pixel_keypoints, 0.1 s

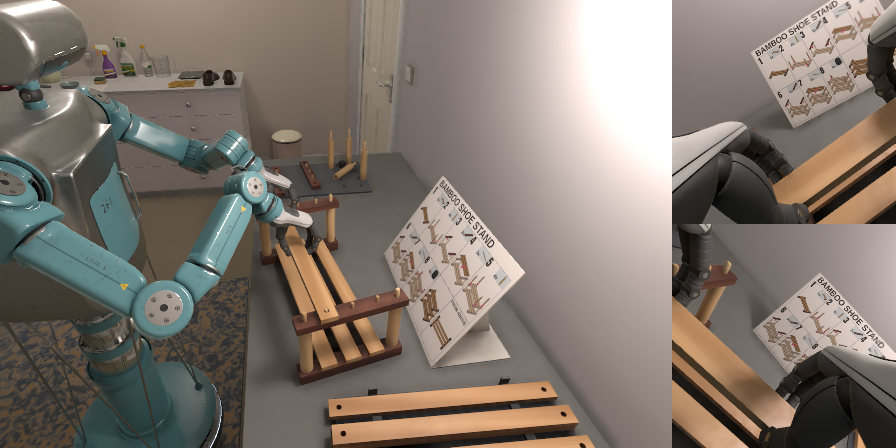R -93 61 949, 0 83 56, 94 -20 29, 31, tips 15 24 124, 22 70 125, 3 70 125. L -151 -30 1082, 6 91 41, -94 19 -29, 31, tips 15 -24 124, 21 -70 125, 4 -70 125. Base. Camera 767, 0 -83 -55

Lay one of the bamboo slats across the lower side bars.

R458477504454541506468537501t502523493i499485495m501492497 L440422502439486504452483500t502477493i499515496m500508498 B500500500
